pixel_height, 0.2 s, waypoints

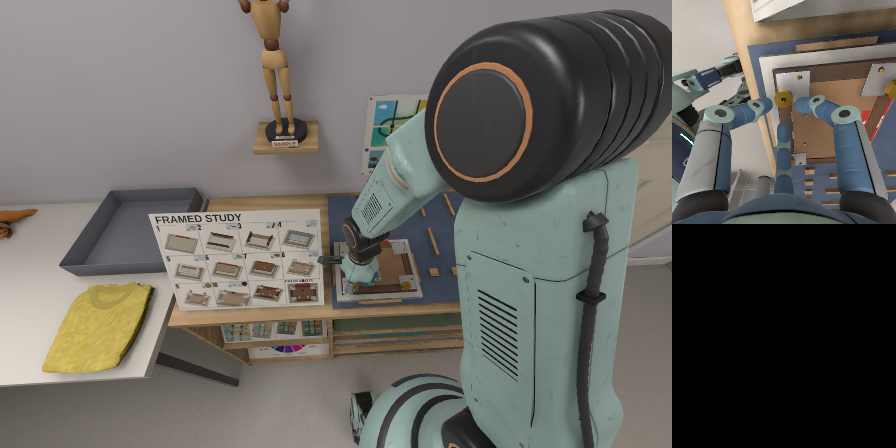R 58 652 292, 0 100 -1, 54 1 84, 31, tips 0 -24 147, 20 12 146, -20 12 147. Base. Camera 737, 0 79 61, 100 0 0

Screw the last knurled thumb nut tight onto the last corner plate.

R361276092500497500507t500497500i503502500m497502500 B500500500
